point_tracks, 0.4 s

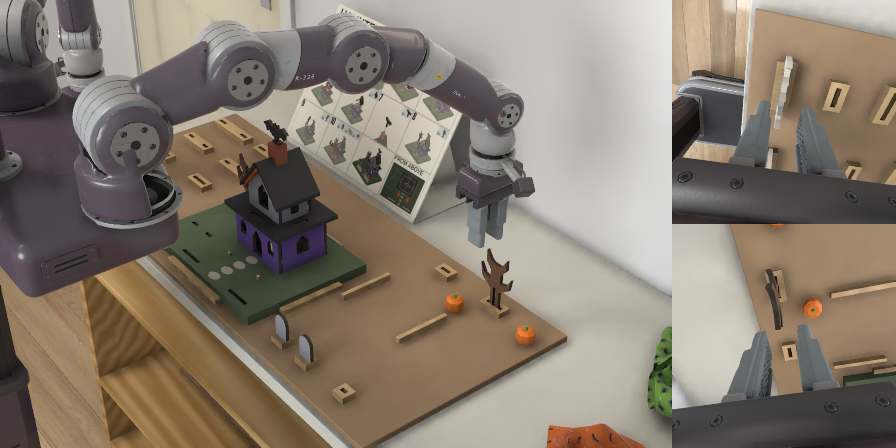R 235 15 1743, 0 84 54, -80 33 -50, 28. L -460 -154 2128, 2 84 54, 80 -33 49, 28. Base. Camera 1107, -2 -84 -54
0: (490.0, 166.3, 1.678)
1: (495.7, 227.5, 1.755)
2: (473.3, 237.5, 1.732)
10: (87.0, 85.8, 2.063)
11: (107.0, 138.9, 2.140)
12: (84.2, 146.3, 2.116)
base: (0.000, 0.000, 0.000)

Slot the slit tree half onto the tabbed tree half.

0: (492.4, 191.5, 1.698)
1: (498.8, 250.9, 1.775)
2: (476.6, 261.3, 1.752)
10: (86.9, 85.8, 2.064)
11: (106.9, 139.0, 2.140)
12: (84.1, 146.4, 2.117)
